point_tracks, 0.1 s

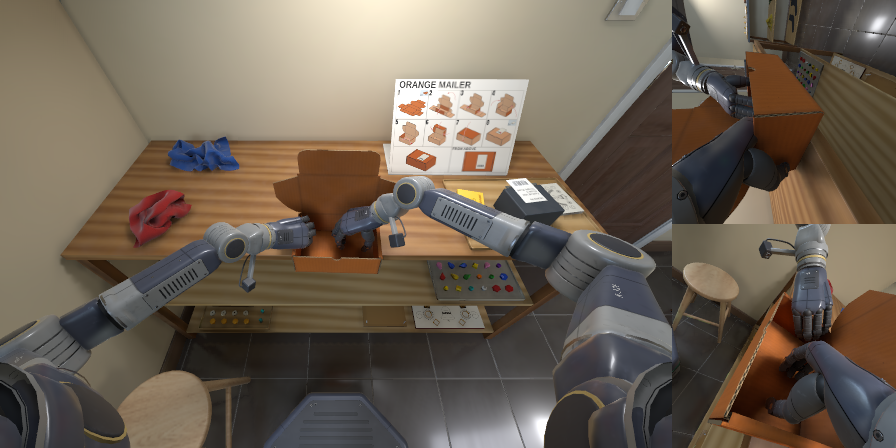R 47 58 710, -1 61 80, -99 -12 8, 44, tips 20 18 125, 21 78 126, 4 76 125, -12 77 122, -28 80 109. L -103 31 731, 2 -9 100, -100 0 2, 4, tips 9 -41 122, 20 -59 123, 4 -60 124, -13 -61 121, -28 -62 109. Base. Head 0 50. Camera 1410, 0 -64 -77
0: (355.4, 216.6, 0.615)
1: (364.2, 245.8, 0.707)
2: (340.8, 242.8, 0.713)
3: (0.020, 0.018, 0.125)
4: (0.021, 0.078, 0.126)
5: (0.004, 0.076, 0.125)
6: (-0.012, 0.077, 0.122)
7: (-0.028, 0.080, 0.109)
10: (290.0, 241.3, 0.611)
11: (293.9, 234.3, 0.731)
12: (302.5, 234.2, 0.731)
13: (0.009, -0.041, 0.122)
14: (0.020, -0.059, 0.123)
15: (0.004, -0.060, 0.124)
16: (-0.013, -0.061, 0.121)
17: (-0.028, -0.062, 0.109)
base: (0.000, 0.000, 0.000)
head: (-0.001, 0.879)

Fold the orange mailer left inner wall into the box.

0: (357.1, 203.3, 0.584)
1: (365.7, 235.7, 0.677)
2: (341.2, 232.5, 0.682)
3: (0.016, 0.017, 0.125)
4: (0.022, 0.077, 0.126)
7: (-0.027, 0.079, 0.109)
10: (290.1, 241.2, 0.615)
11: (294.7, 233.9, 0.735)
12: (301.8, 233.9, 0.734)
13: (0.017, -0.060, 0.114)
14: (0.020, -0.055, 0.122)
15: (0.004, -0.055, 0.122)
16: (-0.012, -0.059, 0.120)
17: (-0.027, -0.063, 0.109)
base: (0.000, 0.000, -0.001)
